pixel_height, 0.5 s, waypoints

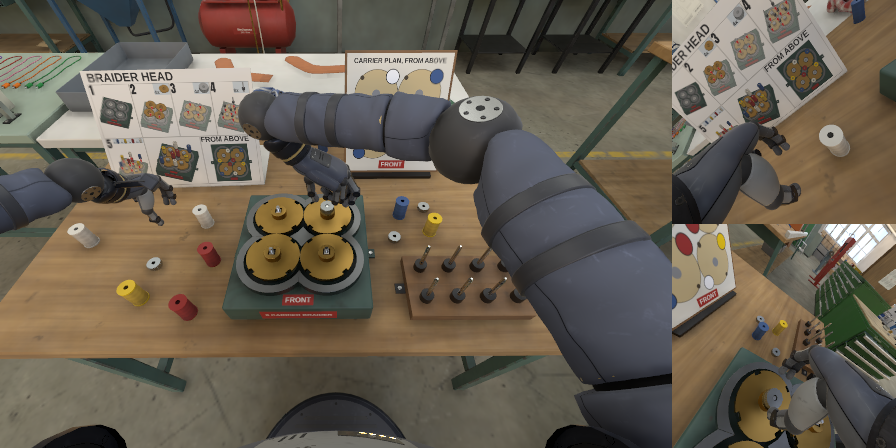R -11 434 414, 0 100 1, 100 0 -9, 50, tips 15 14 124, 24 79 125, 6 80 125, -10 40 66, -21 40 59. L -418 509 444, 0 100 0, 4 0 -100, 50, tips 15 -14 124, 24 -79 126, 6 -79 125, -10 -40 66, -21 -39 59. Base. Head 0 52. Camera 570, 0 78 62, 100 0 0

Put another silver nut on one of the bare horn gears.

R375194155500476500499t500500500i500500500m500500500r500500500l500499501 L163209061500500500499t500500500i500499500m500499500r500500500l500500500 B500500500
